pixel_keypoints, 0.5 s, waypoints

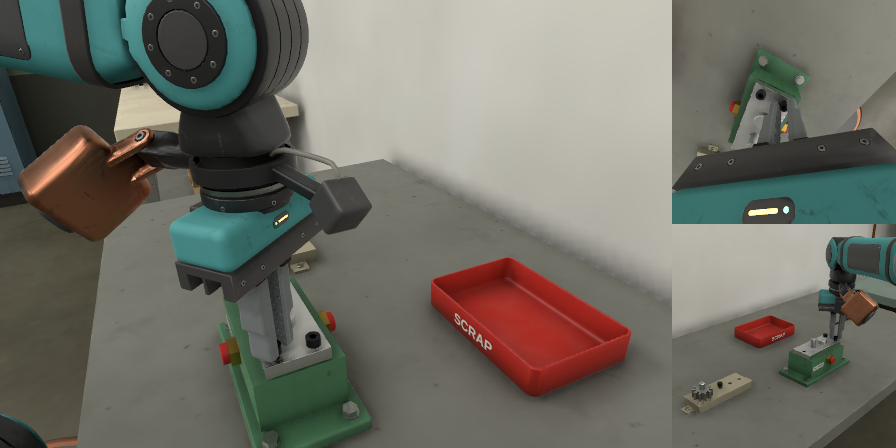R -52 90 364, 7 91 42, -46 40 -79, 11. Camera 323, -7 -91 -42

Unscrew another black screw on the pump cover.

R414458502452641517419692485
